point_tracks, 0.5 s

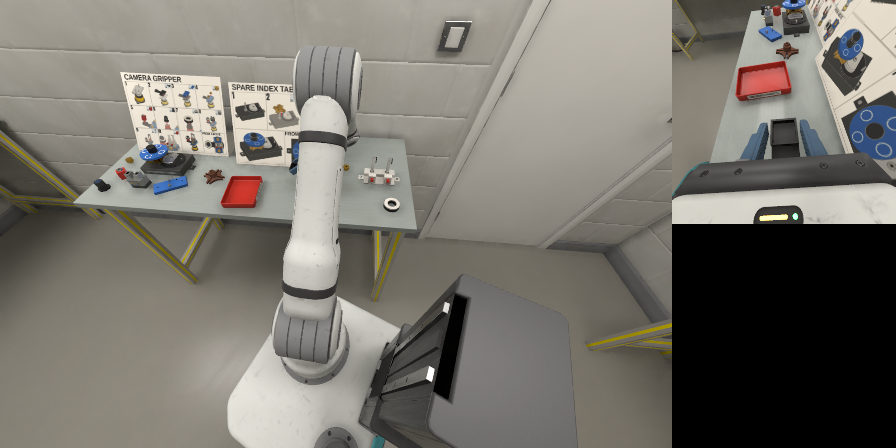R -144 -206 837, -78 33 53, 9 -78 62, 44. Base. Head -62 52. Camera 632, 0 -62 -79
0: (319.8, 148.6, 0.774)
1: (292.8, 171.0, 0.817)
2: (296.4, 159.7, 0.857)
base: (0.000, 0.000, 0.000)
head: (-1.084, 0.906)

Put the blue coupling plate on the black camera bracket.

0: (321.5, 145.7, 0.764)
1: (293.9, 168.9, 0.806)
2: (297.7, 156.9, 0.848)
